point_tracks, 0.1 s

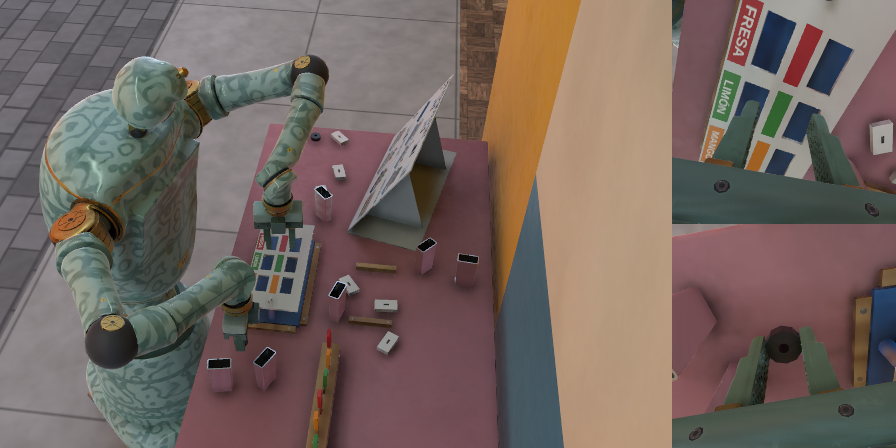R -208 253 1668, -1 70 71, 4 -71 70, 28. L -132 45 1803, -1 70 72, 100 -2 4, 43. Base. Camera 2244, 1 -71 -71
0: (235.8, 304.1, 1.582)
1: (238.9, 347.3, 1.651)
2: (241.7, 329.4, 1.685)
10: (277.0, 206.1, 1.717)
11: (292.6, 241.8, 1.804)
12: (265.9, 242.4, 1.801)
base: (0.000, 0.000, 0.000)

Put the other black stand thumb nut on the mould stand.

0: (245.1, 283.6, 1.578)
1: (248.7, 325.9, 1.650)
2: (249.5, 312.1, 1.677)
10: (281.2, 190.2, 1.747)
11: (295.8, 224.2, 1.839)
12: (270.1, 228.5, 1.828)
